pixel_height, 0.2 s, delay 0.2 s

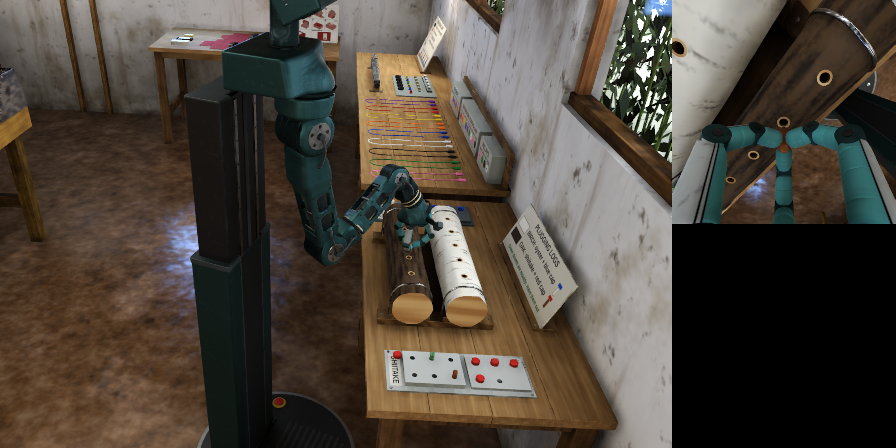R 259 897 1376, 0 100 0, -99 0 -13, 7, tips 0 -11 136, 10 6 136, -11 6 136. Base. Camera 1063, 2 51 86, 100 -5 0

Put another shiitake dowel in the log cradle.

R409248162500500500493t500505497i493495494m507495495 B500500500
